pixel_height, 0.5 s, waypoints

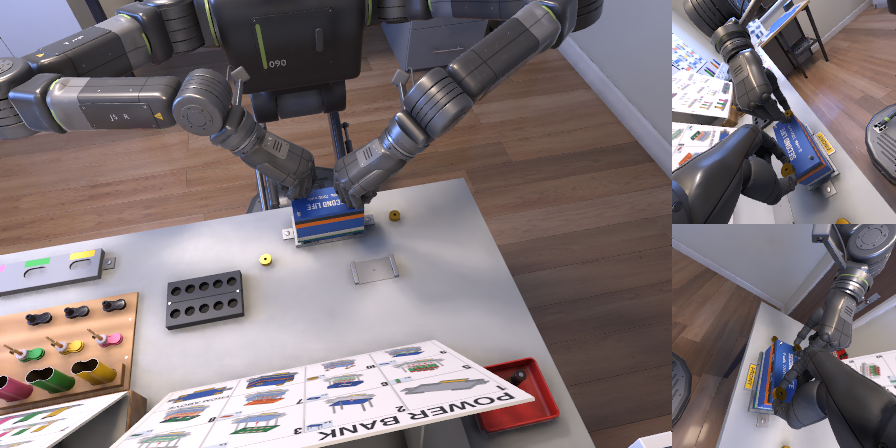R -91 568 475, 0 100 0, 99 0 -15, 6, tips 15 32 124, 15 62 125, 7 44 65, -9 41 57, -21 40 52. L 19 568 454, 0 100 0, 98 0 20, 6, tips 16 -32 124, 17 -62 125, 7 -44 64, -10 -41 57, -22 -41 52. Base. Camera 669, -3 82 58, 100 3 0

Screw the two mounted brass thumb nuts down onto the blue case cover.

R294190101500501500494t503520493i503482494m500501499r499503498l500501499 L357198102500501500494t500479492i502519493m500499498r499498498l500500500 B500500500
